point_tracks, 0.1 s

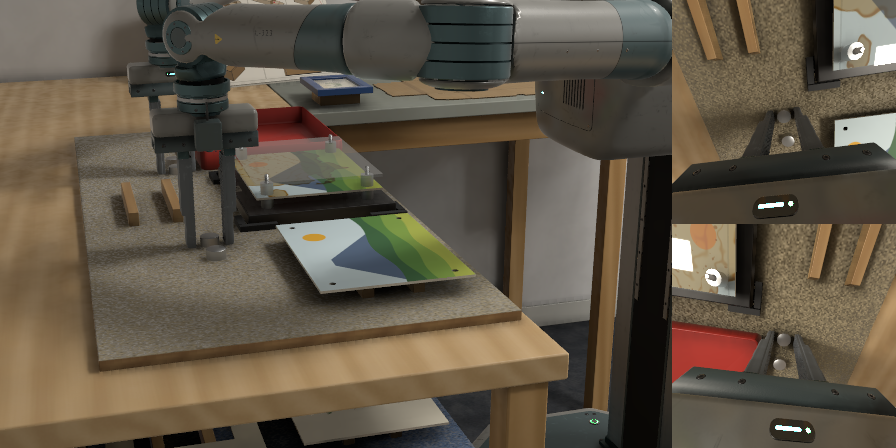R -259 -96 1675, 2 95 31, -96 10 -25, 37. L -164 14 1336, 1 95 31, 97 -9 25, 37. Base. Camera 452, -1 -95 -31
0: (170.2, 90.3, 1.638)
1: (192.6, 162.2, 1.682)
2: (157.4, 165.1, 1.668)
10: (203.9, 143.7, 1.299)
11: (230.1, 232.2, 1.343)
12: (186.5, 236.2, 1.329)
base: (0.000, 0.000, 0.000)

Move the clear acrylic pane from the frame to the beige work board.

0: (170.1, 85.4, 1.636)
1: (192.5, 157.5, 1.680)
2: (157.2, 160.4, 1.666)
10: (203.8, 137.2, 1.296)
11: (230.0, 226.1, 1.340)
12: (186.3, 230.1, 1.326)
